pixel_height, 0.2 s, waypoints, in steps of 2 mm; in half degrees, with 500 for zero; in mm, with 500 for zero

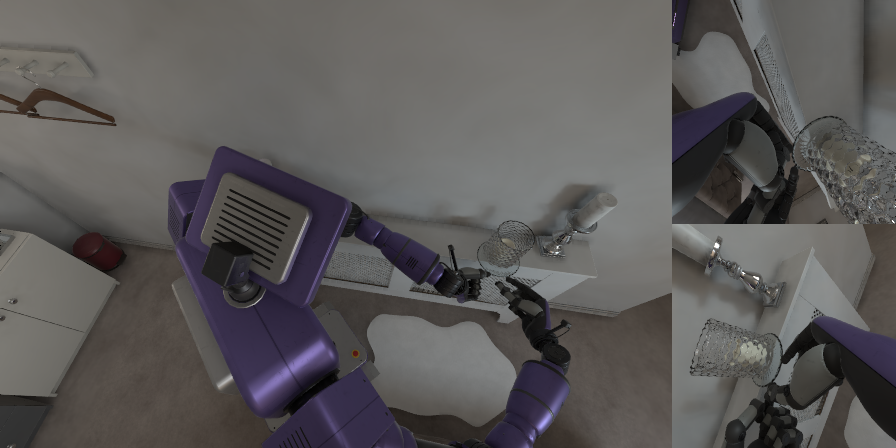R 673 1302 469, -53 17 83, 77 50 40, 39, tips 26 37 217, 26 127 219, 11 77 130, -17 70 115, -38 69 104. L 609 1325 517, 96 22 19, 26 -95 -16, 0, tips 37 -77 141, 30 -82 217, 11 -76 130, -17 -70 116, -39 -68 105. Camera 1336, -4 85 52, 100 5 0

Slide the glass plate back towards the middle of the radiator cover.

R506276018500500499501t500500500i500501500m500500500l500500500 L487269006500494504500t500499500i500498501m500500499l500500499
